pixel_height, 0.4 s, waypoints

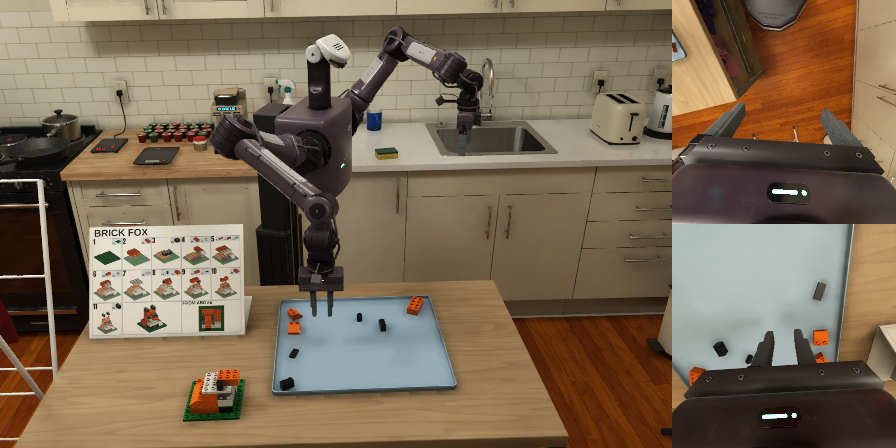R -50 885 1283, -1 100 0, -100 -1 1, 28. L 401 639 1837, 0 100 0, 30 0 95, 110. Base. Camera 993, -1 44 90, 100 2 0

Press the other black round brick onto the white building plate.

R354297082500502500500 L463145354 B500500500
